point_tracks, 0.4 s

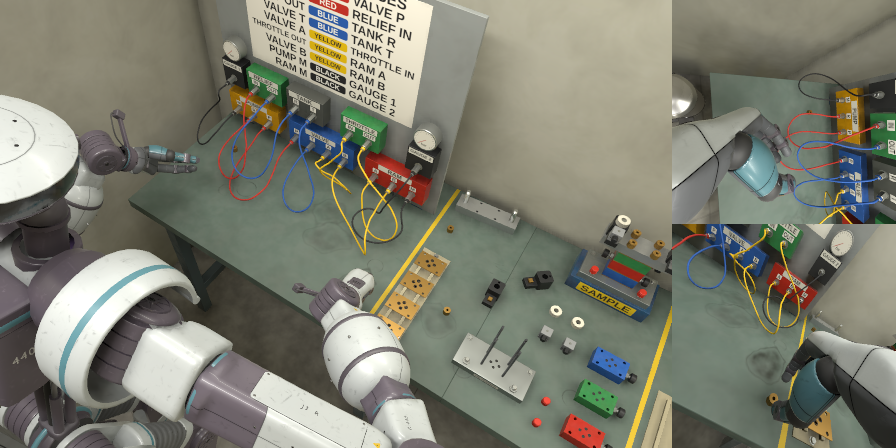R 46 204 1356, 1 56 83, 57 -68 46, 21, tips 21 29 153, 23 86 155, 9 54 93. L -398 -170 1445, 93 4 36, 36 -11 -92, 30, tips 22 -33 153, 34 -83 155, 9 -83 154. Base. Camera 2067, 2 -59 -80
0: (354.0, 280.2, 1.257)
1: (348.5, 308.3, 1.346)
2: (357.2, 296.4, 1.365)
3: (0.021, 0.029, 0.153)
4: (0.023, 0.086, 0.155)
5: (0.009, 0.054, 0.093)
10: (143.2, 157.4, 1.401)
11: (190.8, 158.9, 1.422)
12: (188.8, 162.9, 1.468)
13: (0.022, -0.033, 0.153)
14: (0.034, -0.083, 0.155)
15: (0.009, -0.083, 0.154)
base: (0.000, 0.000, 0.000)

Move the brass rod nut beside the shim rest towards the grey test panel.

0: (352.5, 282.8, 1.263)
1: (347.5, 310.8, 1.353)
2: (356.3, 298.7, 1.372)
3: (0.022, 0.029, 0.153)
4: (0.023, 0.087, 0.155)
5: (0.009, 0.055, 0.093)
10: (143.2, 157.3, 1.401)
11: (190.8, 158.8, 1.421)
12: (188.8, 162.8, 1.468)
13: (0.021, -0.033, 0.153)
14: (0.034, -0.084, 0.155)
15: (0.009, -0.083, 0.155)
